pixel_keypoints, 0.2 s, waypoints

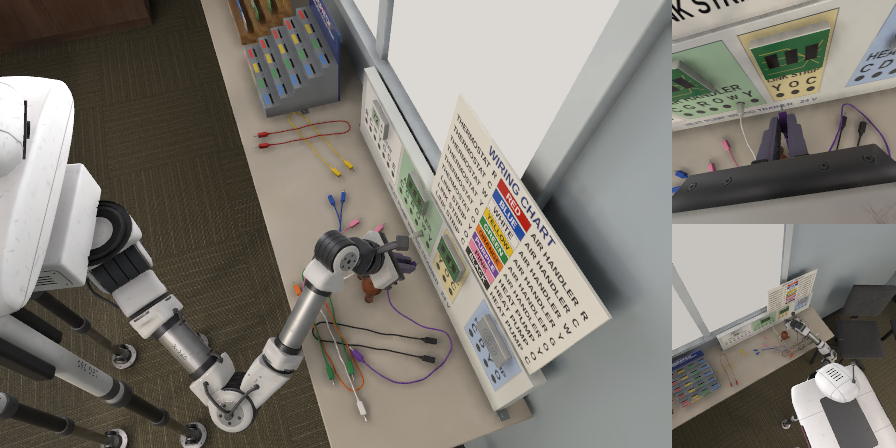R 154 88 1010, 68 17 71, 33 80 -50, 11. Base. Camera 1850, 0 -53 -85

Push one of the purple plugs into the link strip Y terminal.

R543554544574557538577568544
